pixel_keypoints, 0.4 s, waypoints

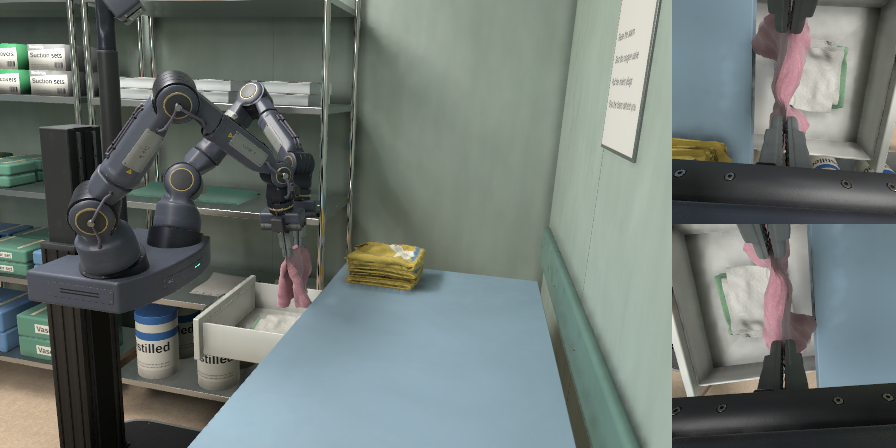R -129 76 1493, 10 92 38, 96 2 -28, 2. L -103 54 1587, 0 100 5, -96 -1 29, 3. Base. Camera 1409, 3 -97 -24

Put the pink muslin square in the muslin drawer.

R451522509460582505471580503 L469503509471565505482563503 B500500500
